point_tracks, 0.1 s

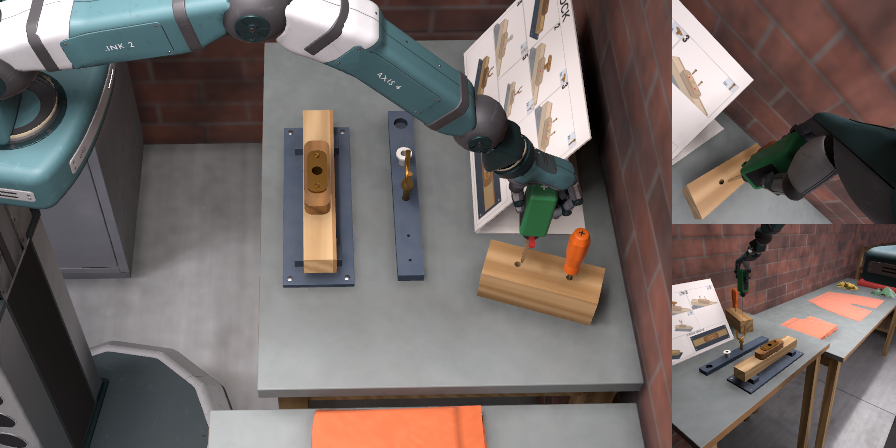R 302 -24 1656, 1 60 80, 100 -3 1, 35, tips 20 20 124, 23 71 125, 7 69 125. Camera 1603, 0 -57 -82
0: (551.5, 153.9, 1.560)
1: (520.8, 207.0, 1.655)
2: (558.0, 206.0, 1.656)
3: (0.020, 0.020, 0.124)
4: (0.023, 0.071, 0.125)
5: (0.007, 0.069, 0.125)

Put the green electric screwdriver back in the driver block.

0: (545.0, 143.5, 1.572)
1: (521.6, 200.4, 1.664)
2: (548.5, 197.6, 1.666)
3: (0.022, 0.059, 0.109)
4: (0.022, 0.054, 0.120)
5: (0.005, 0.050, 0.117)
